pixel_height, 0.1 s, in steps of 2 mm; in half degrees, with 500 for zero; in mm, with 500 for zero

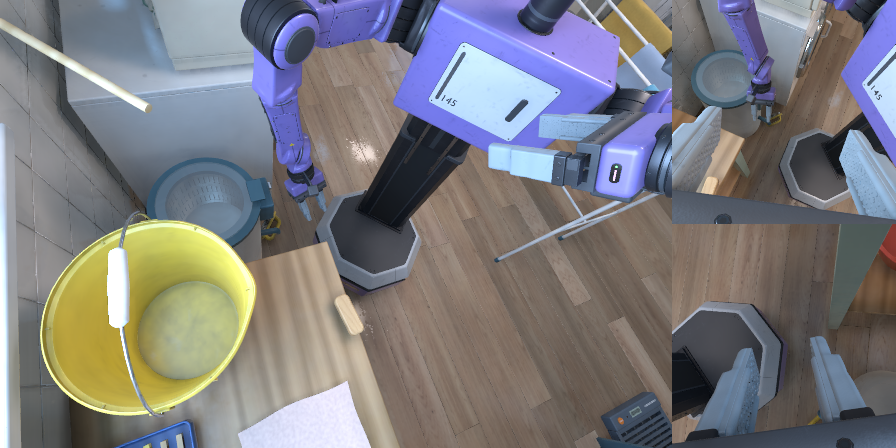R 97 857 422, 37 86 -36, -81 11 -58, 42. L 284 281 254, -44 67 59, 82 4 57, 94. Camera 1663, 17 90 40, 98 -18 0

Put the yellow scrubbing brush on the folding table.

R314207377499500500500 L526140691
